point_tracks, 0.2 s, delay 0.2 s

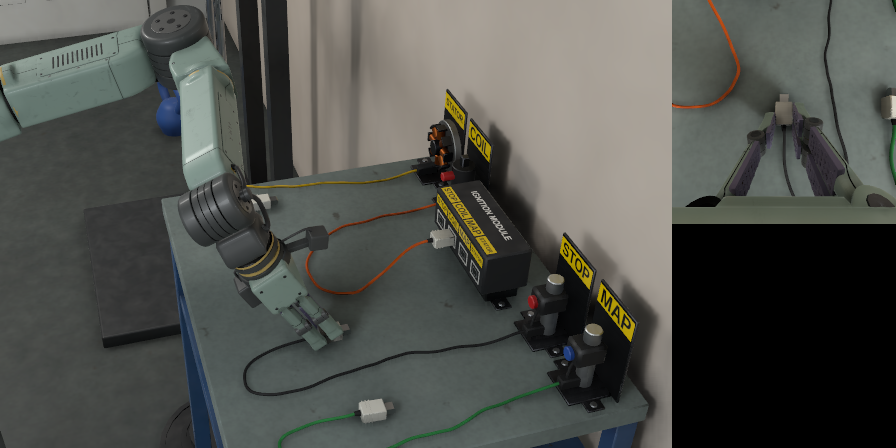R -23 133 1264, 47 61 64, 30 57 -77, 21. Camera 883, 0 -81 -59
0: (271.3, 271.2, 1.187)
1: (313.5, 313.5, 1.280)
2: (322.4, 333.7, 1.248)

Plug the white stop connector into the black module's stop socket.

0: (294.4, 216.9, 1.191)
1: (337.1, 267.8, 1.275)
2: (341.7, 277.0, 1.260)
